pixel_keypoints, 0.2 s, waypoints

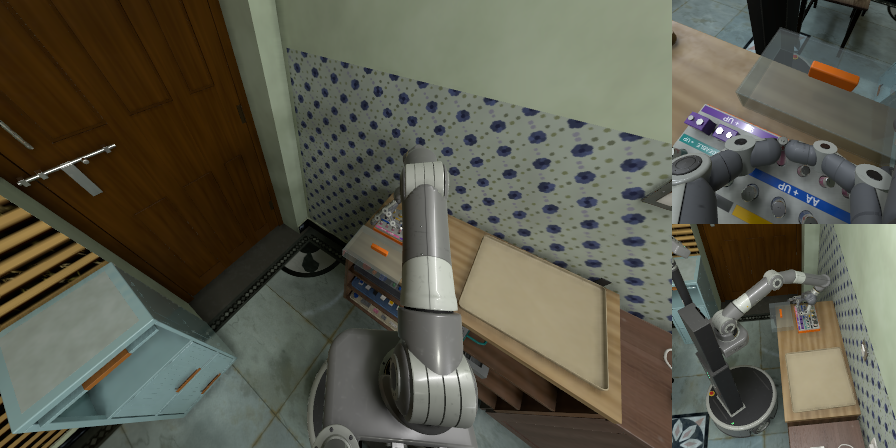R 263 16 909, -18 97 14, -97 -20 15, 3, tips 0 -15 158, 30 113 166, 0 11 161, -30 114 166. Base. Camera 1652, 0 -63 -78

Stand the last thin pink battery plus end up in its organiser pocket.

R568463507564506507561506505t500501499i500502499m500498499r500501499 B500500500
